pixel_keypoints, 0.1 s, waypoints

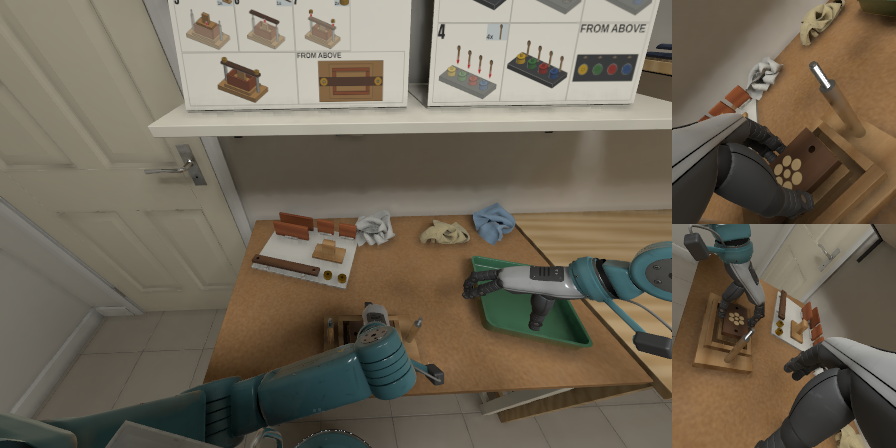R 324 166 444, 0 73 68, -81 -40 42, 96, tips 15 -12 123, 21 106 124, 4 106 125. L 86 263 518, 0 74 67, -5 67 -74, 54, tips 19 -24 127, 21 -94 126, 3 -92 125. Base. Head 11 43. Camera 617, 0 -73 -68

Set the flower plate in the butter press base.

R697570503 L543631512536689518535649498t499477495i500505501m501515498 B500500500
